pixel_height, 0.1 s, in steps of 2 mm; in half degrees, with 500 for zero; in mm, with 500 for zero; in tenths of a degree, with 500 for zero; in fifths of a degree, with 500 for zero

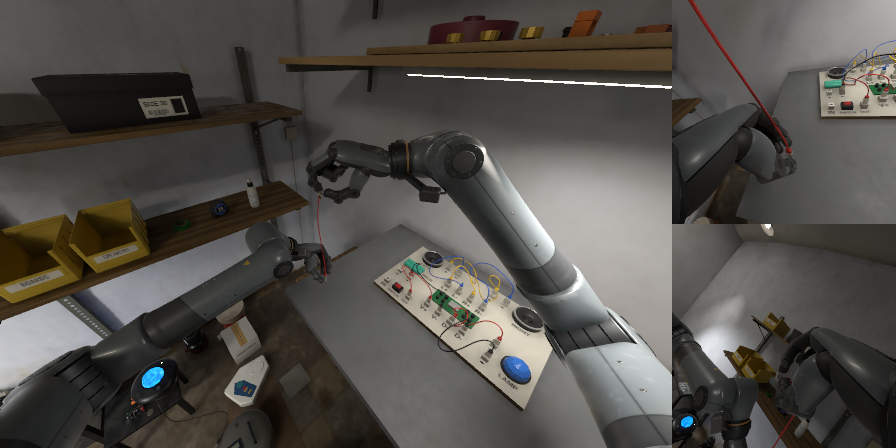R -31 196 375, -66 74 11, -73 -67 12, 1, tips 17 33 108, 25 55 110, 6 45 65, -13 42 58. L -38 501 441, 34 93 -16, -38 -2 -92, 17, tips 17 -30 123, 25 -64 124, 6 -63 125, -13 -41 67. Base. Head 0 36. Camera 1471, 0 59 81, 100 0 0

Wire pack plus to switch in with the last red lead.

R318190638500500500499t501505498i500496498m500500500r500499501 L322273485500500500493t500496500i500504500m500505500r500500500 B500500500
